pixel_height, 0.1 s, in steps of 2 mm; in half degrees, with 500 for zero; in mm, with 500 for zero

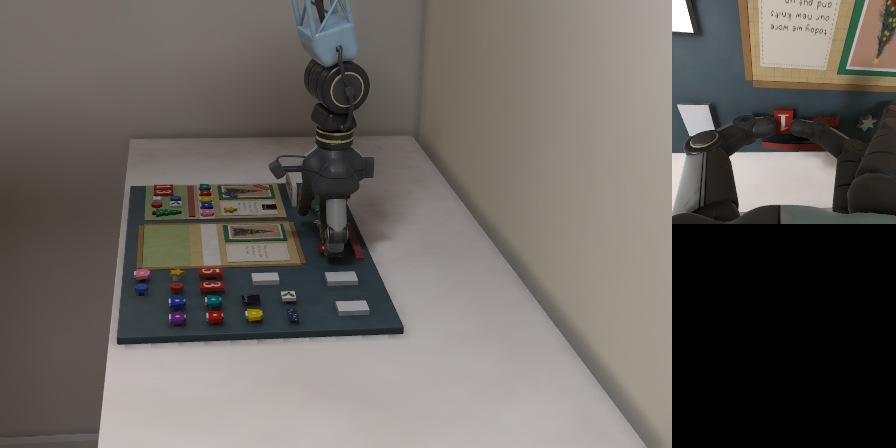R 9 665 1706, -1 100 6, -14 -6 99, 16, tips 0 -22 158, 30 125 157, 0 18 160, -30 125 157. Camera 1542, 1 34 94, 100 -3 0

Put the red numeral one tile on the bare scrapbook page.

R329245438500500500497t500501499i500496504m500499499r500494504
